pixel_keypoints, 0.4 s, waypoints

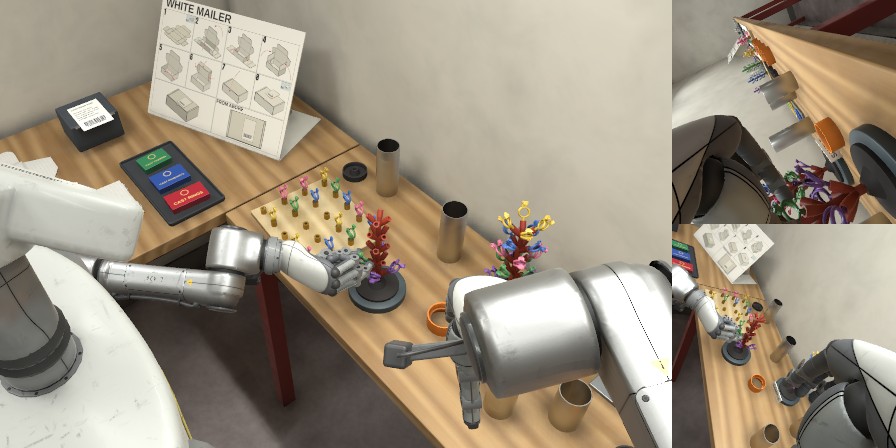R 132 143 658, 3 71 71, 10 -71 70, 104, tips 9 -10 133, 25 112 135, 7 113 135, -11 113 131. L 45 66 1133, 82 -27 51, -56 -59 59, 9, tips 16 -32 134, 17 -66 135, 7 -48 70, -11 -45 62. Base. Camera 960, -3 -71 -71

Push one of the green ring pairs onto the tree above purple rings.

R638594500t500500500i500500500r500500500 L468585500518545502530563499t500501500m500501501r500500501 B500500500
